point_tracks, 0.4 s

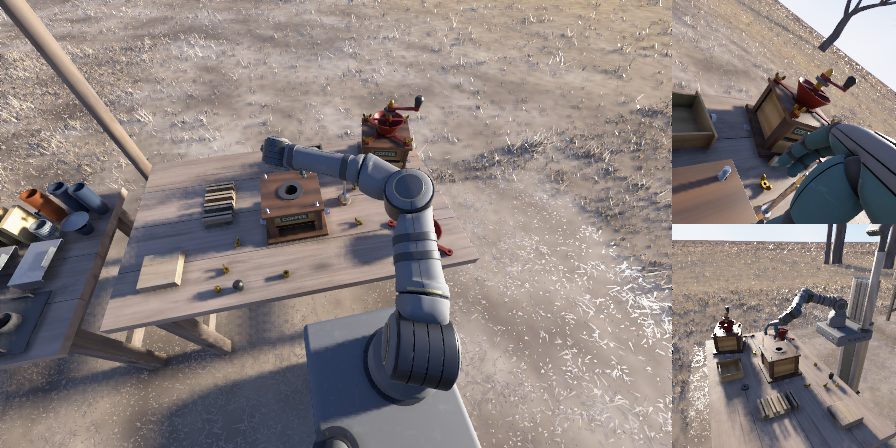R -75 -173 797, -2 37 93, 70 -66 27, 55, tips 13 6 105, 17 75 105, 4 73 105. Base. Head -11 54. Camera 1524, 0 -58 -81
0: (308.2, 142.3, 0.686)
1: (302.2, 174.9, 0.787)
2: (319.8, 160.6, 0.808)
3: (0.013, 0.006, 0.105)
4: (0.017, 0.075, 0.105)
5: (0.004, 0.073, 0.105)
base: (0.000, 0.000, 0.000)
head: (-0.200, 0.948)

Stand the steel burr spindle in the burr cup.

0: (333.1, 136.7, 0.669)
1: (316.7, 163.5, 0.771)
2: (326.6, 153.0, 0.789)
3: (0.013, 0.017, 0.105)
4: (0.017, 0.064, 0.105)
5: (0.004, 0.064, 0.105)
head: (-0.200, 0.945)
